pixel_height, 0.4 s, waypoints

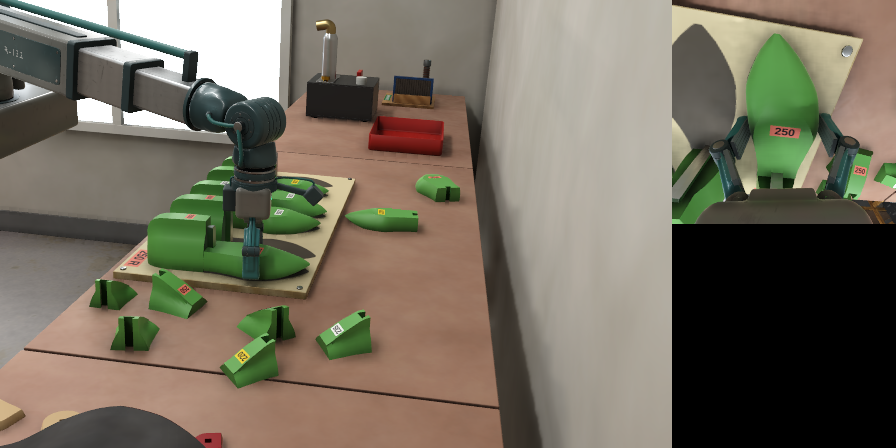R -107 468 1110, 0 100 0, 4 0 -100, 82. Camera 493, 2 33 94, 100 -5 0

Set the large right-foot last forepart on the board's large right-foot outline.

R252265019500500500514
